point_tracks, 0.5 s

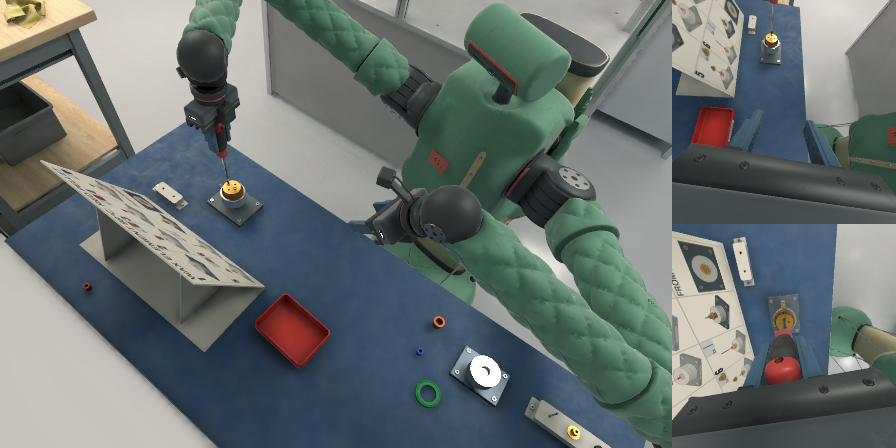R -257 -184 911, -9 56 82, 50 -69 52, 32. L 60 -14 779, -51 -1 86, 73 -53 43, 58. Base. Camera 900, 8 -56 -82
0: (209.9, 95.7, 0.812)
1: (210.9, 146.8, 0.898)
2: (226.1, 133.1, 0.925)
10: (409.0, 215.0, 0.676)
11: (380.5, 205.1, 0.796)
12: (352.0, 226.6, 0.762)
base: (0.000, 0.000, 0.000)

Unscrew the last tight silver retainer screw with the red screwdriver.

0: (210.0, 96.6, 0.814)
1: (220.6, 143.6, 0.909)
2: (217.3, 137.7, 0.918)
10: (409.1, 214.9, 0.676)
11: (380.6, 205.0, 0.796)
12: (352.0, 226.5, 0.762)
